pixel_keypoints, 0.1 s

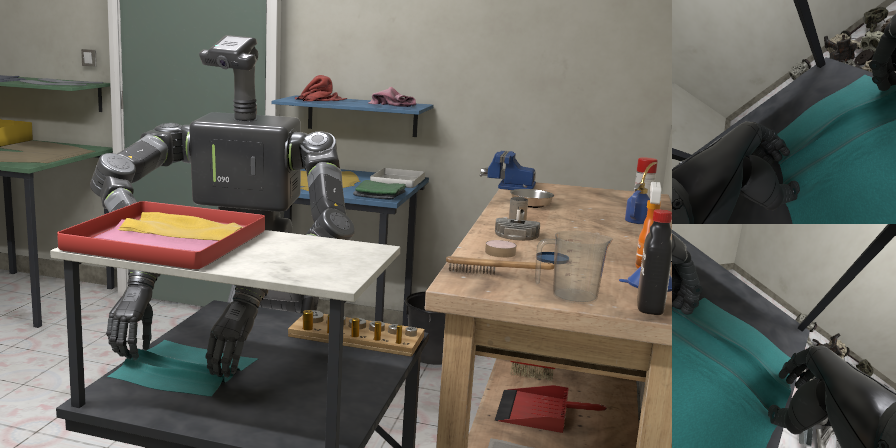R -437 277 1813, 5 98 20, -28 20 -94, 40, tips 15 20 124, 21 75 125, 4 75 125, -13 75 121, -27 77 109. L -245 302 1749, -13 96 26, 35 -20 91, 38, tips 15 -20 124, 21 -73 126, 4 -73 126, -13 -73 122, -28 -75 109. Base. Camera 767, 3 -97 -25

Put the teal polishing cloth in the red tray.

R299609500310680498298692501t500505499i500497500m500498500r500499500l500499500 L390633498391704497379717500t500496500i500504500m500505500r500504500l500504500 B500500500
